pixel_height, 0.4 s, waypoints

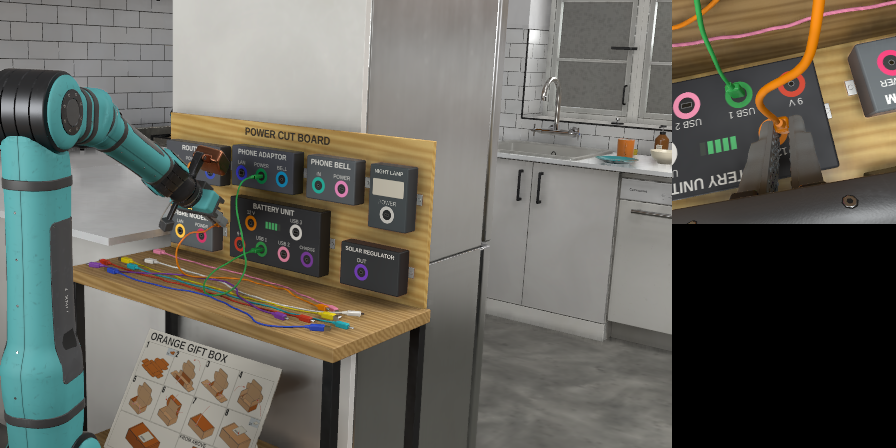R -257 407 1972, 44 59 68, -84 -1 55, 10. Camera 545, 1 20 98, 100 -4 0

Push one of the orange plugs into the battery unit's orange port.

R227223130501510498490
